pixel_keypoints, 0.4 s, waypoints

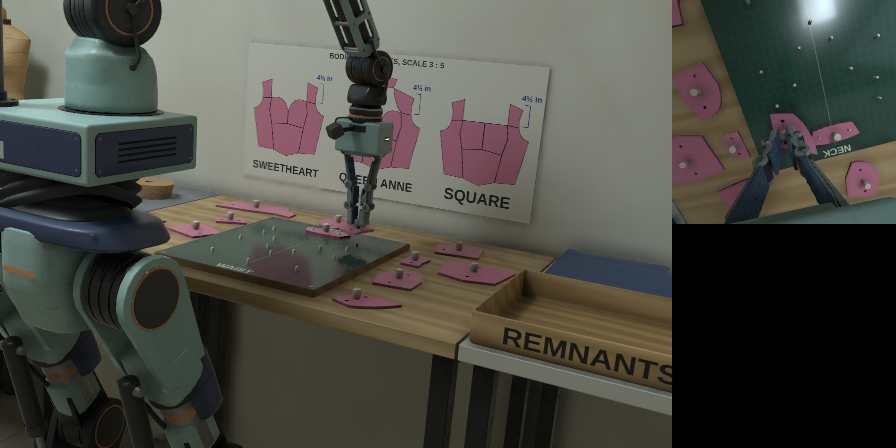R 44 -19 1566, -6 97 23, -87 -17 47, 12. Base. Camera 417, 7 -97 -23

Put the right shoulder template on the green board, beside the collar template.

R521400489521494491511491486 B500500500
